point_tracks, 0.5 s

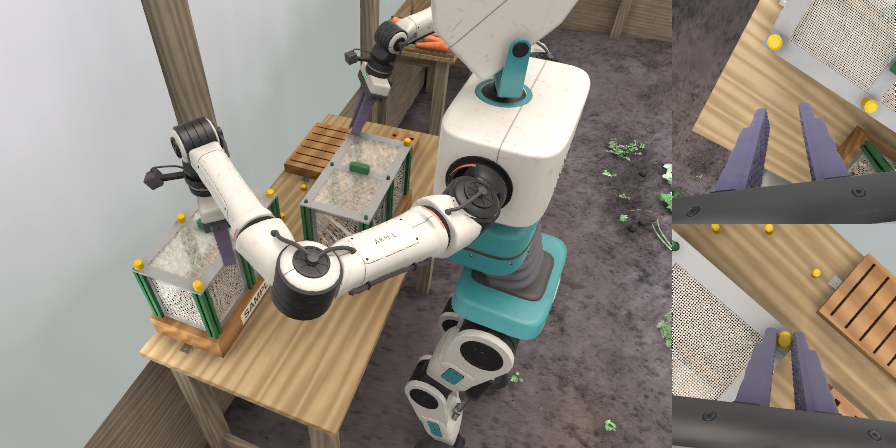R 53 -259 1379, -30 72 63, -16 -69 71, 17. L -210 53 983, 4 71 70, -30 -66 69, 32. Base. Camera 1025, -4 -71 -70
0: (369.7, 87.8, 1.304)
1: (355.8, 130.9, 1.366)
2: (353.2, 123.3, 1.392)
10: (213.2, 204.3, 0.899)
11: (224.1, 241.1, 1.001)
12: (228.2, 260.0, 0.965)
base: (0.000, 0.000, 0.000)

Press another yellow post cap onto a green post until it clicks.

0: (370.0, 89.2, 1.306)
1: (356.6, 133.7, 1.363)
2: (352.9, 123.1, 1.400)
10: (213.2, 204.5, 0.900)
11: (224.2, 241.3, 1.002)
12: (228.2, 260.2, 0.965)
